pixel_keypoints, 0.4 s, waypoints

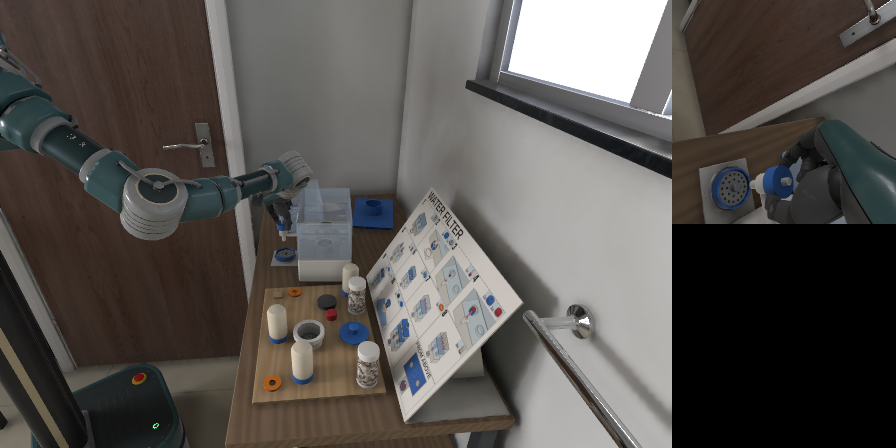R -148 -1 1047, 17 77 62, -69 -35 63, 16, tips 15 26 124, 16 70 125, 6 44 71, -10 40 63, -22 40 57. Base. Camera 628, 0 -87 -49

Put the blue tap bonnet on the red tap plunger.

R432441516446501501446495498t501512498i501489498m500500496r500500496l501501497 B500500499
